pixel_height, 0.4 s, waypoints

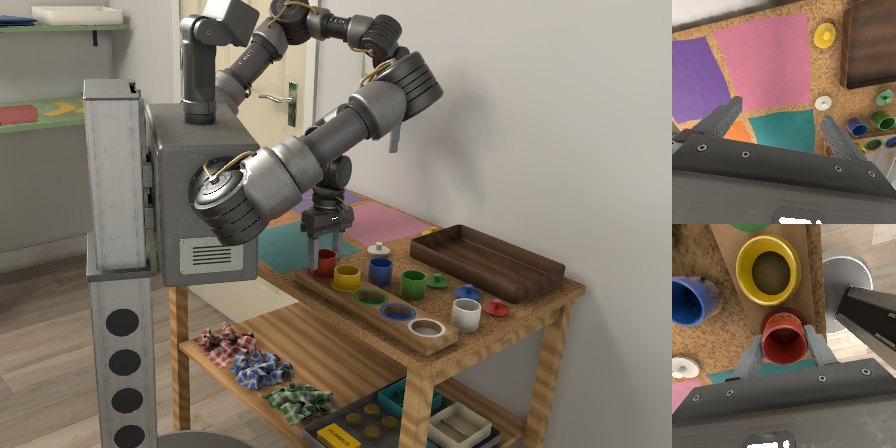R 13 630 1388, 0 100 0, -75 0 -66, 55. L 151 443 1729, 0 100 0, 31 0 -95, 110. Base. Camera 687, 2 36 93, 100 -6 0

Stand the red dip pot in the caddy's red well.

R323263046500500500495 L383141244 B500500500
